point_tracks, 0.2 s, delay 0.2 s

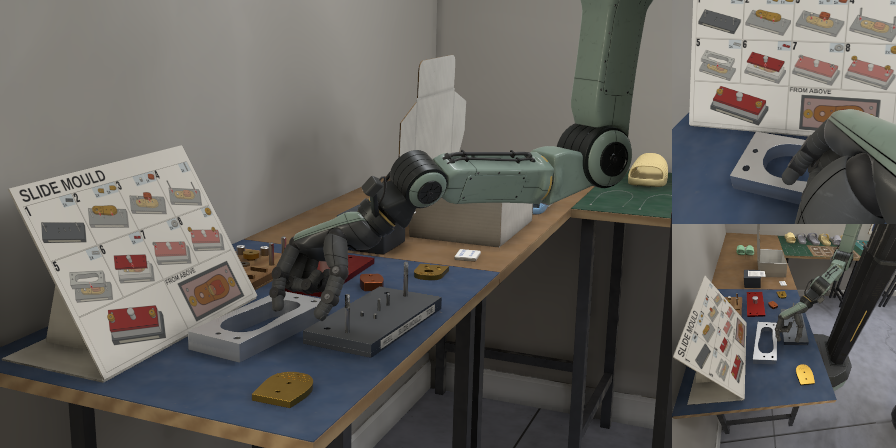R -54 121 1474, -30 92 -26, -82 -11 56, 38, tips 19 17 148, 19 96 150, 8 53 90, -13 49 80. Base. Camera 545, 0 -97 -24
0: (323.4, 230.4, 1.506)
1: (314.9, 306.3, 1.458)
2: (284.1, 300.4, 1.490)
3: (0.019, 0.017, 0.148)
4: (0.019, 0.096, 0.150)
5: (0.008, 0.053, 0.090)
6: (-0.013, 0.049, 0.080)
base: (0.000, 0.000, 0.000)

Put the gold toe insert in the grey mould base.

0: (304.4, 254.0, 1.429)
1: (307.6, 336.9, 1.390)
2: (269.9, 331.5, 1.409)
3: (0.019, 0.017, 0.149)
4: (0.020, 0.096, 0.150)
